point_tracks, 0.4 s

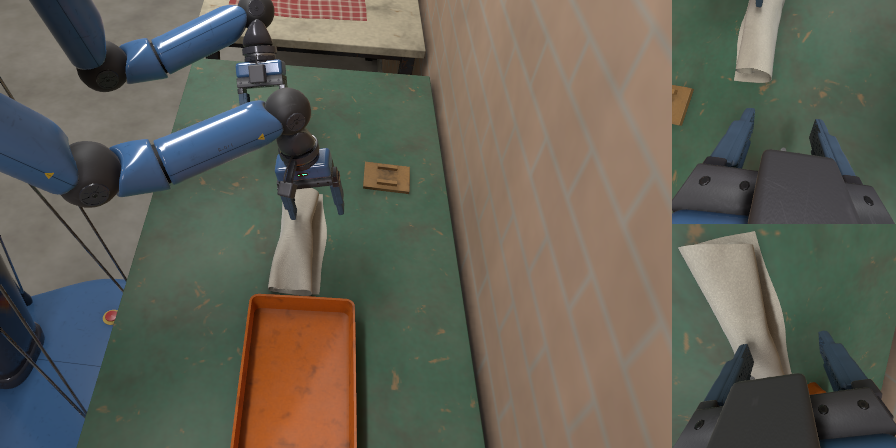R -37 -30 1160, 18 68 71, 98 -10 -16, 80. L -146 -211 1291, 7 98 16, -99 5 12, 68. Camera 1708, 8 -67 -74
0: (301.1, 158.6, 1.075)
1: (289.5, 209.8, 1.168)
2: (341.7, 204.2, 1.152)
10: (259.6, 62.5, 1.272)
11: (244.3, 123.2, 1.296)
12: (285.5, 120.1, 1.285)

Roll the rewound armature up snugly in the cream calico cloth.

0: (274.0, 160.0, 1.079)
1: (274.3, 209.8, 1.169)
2: (306.3, 206.4, 1.159)
10: (259.5, 62.5, 1.272)
11: (244.3, 123.2, 1.296)
12: (285.4, 120.1, 1.285)
